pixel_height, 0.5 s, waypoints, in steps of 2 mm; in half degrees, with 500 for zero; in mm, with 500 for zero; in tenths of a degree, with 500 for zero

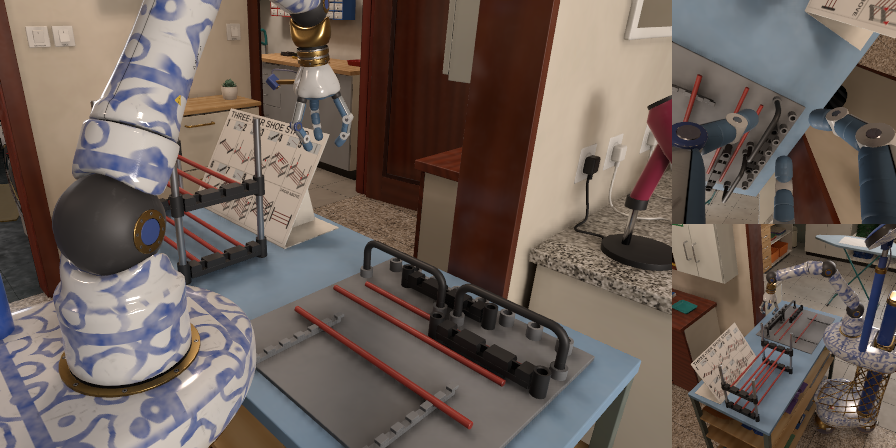R -23 256 1022, 10 99 10, 73 -14 67, 53, tips 0 -35 147, 30 17 147, -30 17 147. Base. Camera 1366, 1 40 92, 100 -2 0

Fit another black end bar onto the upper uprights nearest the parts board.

R402201507500500499501t500500500i500500500m500500500 B500500500
